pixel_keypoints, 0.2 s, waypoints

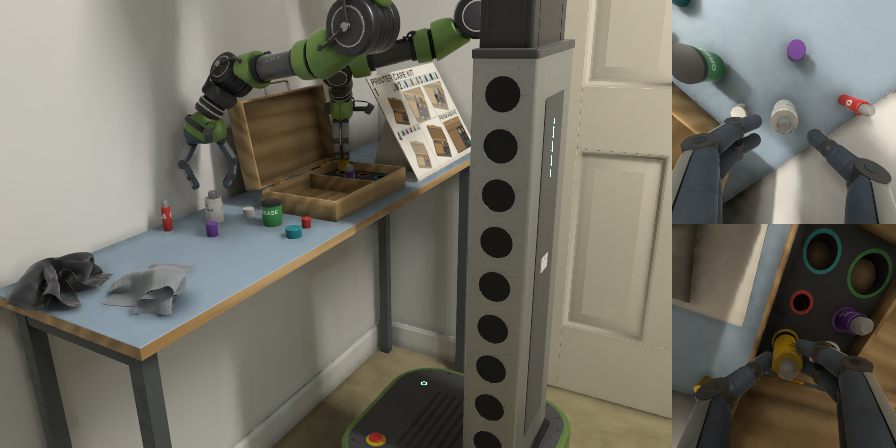R 20 -189 1638, 4 95 31, -13 32 -94, 21, tips 0 -18 145, 12 20 146, -12 20 147. L -275 -95 1365, 5 94 33, -98 11 -17, 50, tips 0 34 145, 12 -32 147, -12 -33 147. Base. Camera 443, -4 -94 -33

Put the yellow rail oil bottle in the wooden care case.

R505328503507394497506397505t500512496i500489496m500489496 L369355500358438500393433501t500502500i500498500m500498500 B500500500
